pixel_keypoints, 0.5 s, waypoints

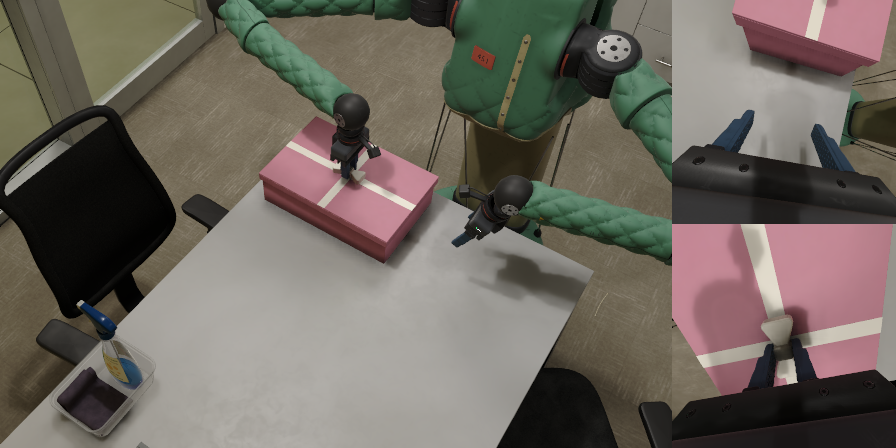R 34 -141 1932, -1 61 79, -56 65 -51, 24. L 314 14 1793, -36 36 86, 53 -67 51, 80. Base. Camera 2324, 1 -61 -79

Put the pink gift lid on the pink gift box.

R513375505514420502509426508 L654479500637486500618528500 B500500500
